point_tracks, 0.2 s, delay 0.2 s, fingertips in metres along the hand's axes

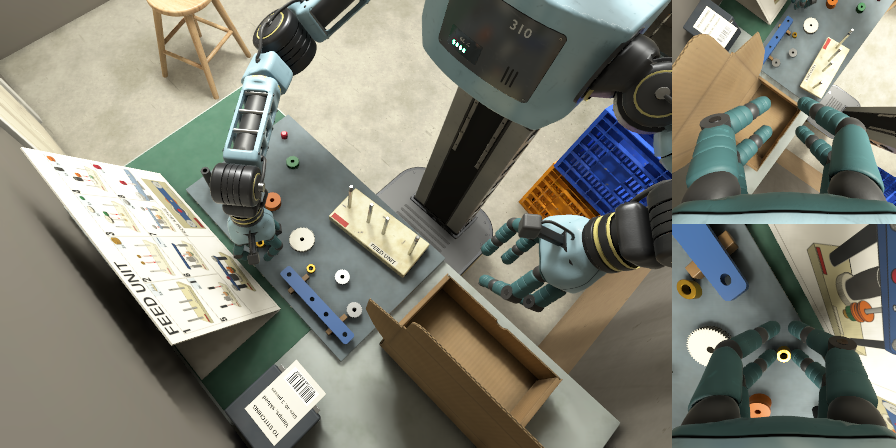R -154 52 868, 2 52 86, -98 18 -9, 7, tips 19 -11 131, 19 12 131, -19 15 132, -19 -16 132. L 216 59 560, -45 27 85, 20 -90 39, 27, tips 19 22 131, 19 -22 131, -19 -22 131, -19 22 131. Base. Camera 847, 1 -40 -92
0: (248.0, 217.2, 0.765)
1: (266.0, 247.1, 0.869)
2: (252.7, 249.6, 0.867)
3 thumb: (0.019, -0.011, 0.131)
4 index: (0.019, 0.012, 0.131)
5 middle: (-0.019, 0.015, 0.132)
6 ring: (-0.019, -0.016, 0.132)
10: (586.5, 247.8, 0.458)
11: (500.1, 251.3, 0.569)
12: (498.3, 284.9, 0.551)
13 thumb: (0.019, 0.022, 0.131)
14 index: (0.019, -0.022, 0.131)
15 middle: (-0.019, -0.022, 0.131)
16 ring: (-0.019, 0.022, 0.131)
base: (0.000, 0.000, 0.000)

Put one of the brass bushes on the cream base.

0: (248.1, 217.3, 0.766)
1: (264.3, 247.5, 0.869)
2: (254.6, 249.3, 0.868)
3 thumb: (0.019, -0.005, 0.131)
4 index: (0.019, 0.005, 0.130)
5 middle: (-0.019, 0.014, 0.130)
6 ring: (-0.019, -0.014, 0.130)
10: (586.4, 247.6, 0.458)
11: (500.1, 251.4, 0.569)
12: (498.3, 284.7, 0.551)
13 thumb: (0.019, 0.022, 0.132)
14 index: (0.019, -0.021, 0.132)
15 middle: (-0.019, -0.021, 0.132)
16 ring: (-0.019, 0.022, 0.132)
